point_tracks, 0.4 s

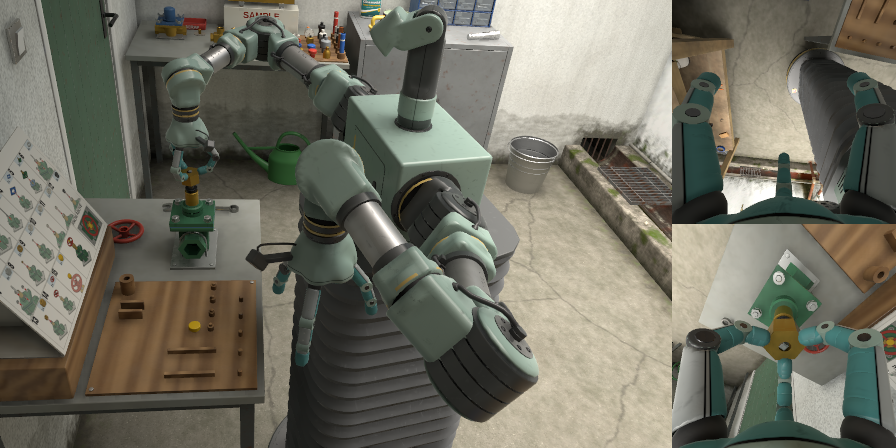R -349 -119 1426, -8 82 57, -97 7 -24, 34, tips 0 -25 132, 22 13 133, -21 13 133. L -27 131 859, -9 82 57, -73 -44 52, 142, tips 0 82 147, 71 -41 147, -71 -41 147. Base. Camera 967, 9 -81 -57
0: (185.9, 127.8, 1.357)
1: (200.5, 172.8, 1.432)
2: (177.3, 174.0, 1.419)
3: (0.000, -0.025, 0.132)
4: (0.022, 0.013, 0.133)
5: (-0.021, 0.013, 0.133)
10: (322.7, 248.0, 0.790)
11: (278.4, 285.8, 0.901)
12: (358.6, 345.0, 0.817)
13: (0.000, 0.082, 0.147)
14: (0.071, -0.041, 0.147)
15: (-0.071, -0.041, 0.147)
base: (0.000, 0.000, 0.000)

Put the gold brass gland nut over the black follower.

0: (186.2, 130.7, 1.361)
1: (197.7, 175.5, 1.435)
2: (180.8, 176.4, 1.425)
3: (0.000, -0.014, 0.127)
4: (0.001, 0.003, 0.119)
5: (-0.001, 0.006, 0.120)
10: (322.7, 248.1, 0.790)
11: (278.4, 285.9, 0.901)
12: (358.6, 345.1, 0.817)
